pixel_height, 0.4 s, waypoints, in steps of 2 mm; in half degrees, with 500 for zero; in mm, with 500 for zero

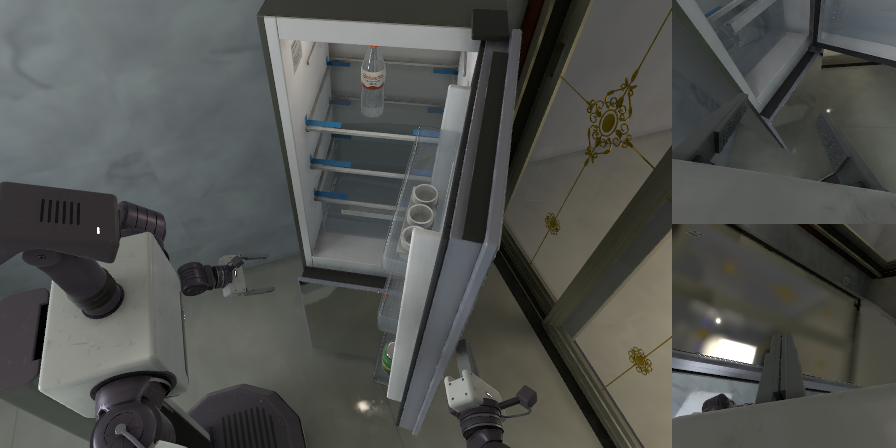R 198 791 337, 0 16 99, 64 76 -12, 0. L -253 1147 709, 77 51 38, 21 36 -91, 92. Camera 2048, -3 79 61, 100 4 0

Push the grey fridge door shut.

R402318629504482501500 L266272451
